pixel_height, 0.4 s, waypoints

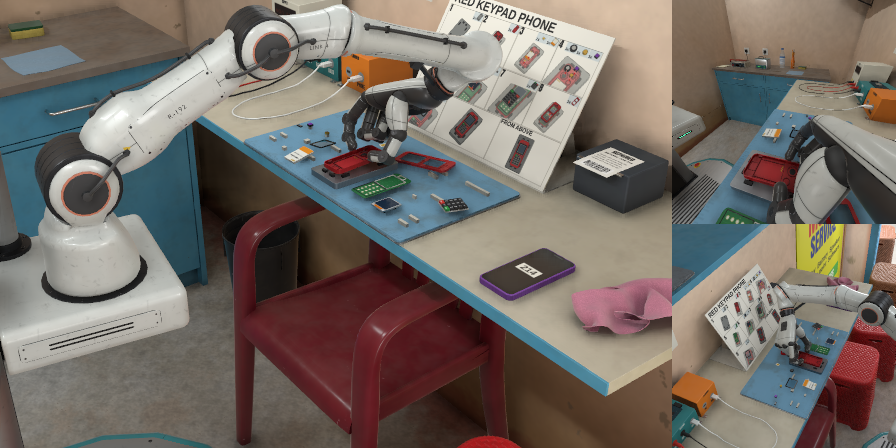R 35 758 1598, -45 84 -31, -58 -1 82, 25, tips 23 36 155, 24 100 157, 9 64 89, -14 61 79, -31 59 72. Base. Camera 791, -1 49 87, 100 2 0

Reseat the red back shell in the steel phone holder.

R359158029499502502485t501505499i500495498m500500500r499500500l501499500 B500500500
